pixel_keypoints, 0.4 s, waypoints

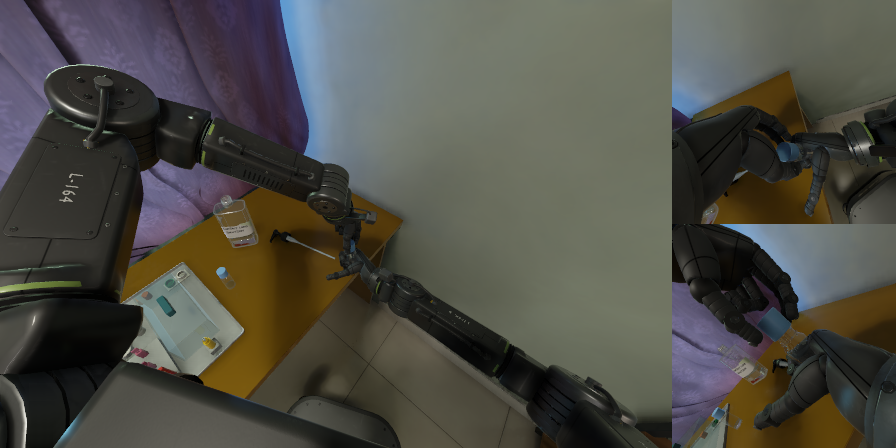R -12 94 622, -99 3 12, 6 -70 71, 28, tips 13 -12 102, 14 28 53, 4 30 58, -8 26 50, -20 32 47. L 35 50 578, 1 87 49, -35 47 -81, 30, tips 13 -18 105, 20 -60 105, 5 -61 106, -9 -34 55, -18 -33 49. Base. Head 14 49. Camera 1398, 0 -66 -75

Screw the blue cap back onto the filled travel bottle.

R541551500494566495495540504t500500500i500503496m500501497r500503497l503499499 L501465497519535508508524494t499500500i500500500m500500500r500500501l500500501 B500500500 E499500
